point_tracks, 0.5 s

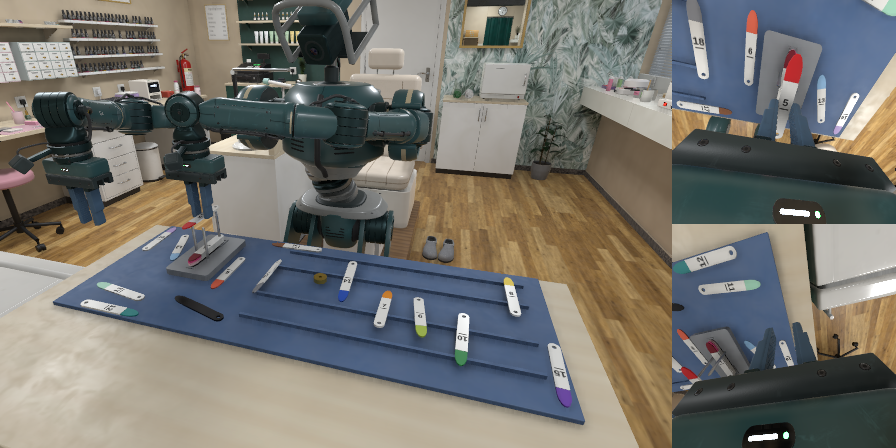R -489 -13 766, 0 90 43, -96 -12 26, 25. L -282 -27 804, -1 90 43, -96 -13 25, 17. Base. Camera 442, 0 -90 -43
0: (73.2, 158.1, 0.714)
1: (100.2, 217.7, 0.760)
2: (82.4, 215.2, 0.771)
10: (192.4, 154.6, 0.752)
11: (193.7, 209.4, 0.809)
12: (209.0, 211.5, 0.799)
base: (0.000, 0.000, 0.000)

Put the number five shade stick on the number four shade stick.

10: (194.0, 165.1, 0.761)
11: (198.6, 219.1, 0.815)
12: (206.8, 220.2, 0.810)
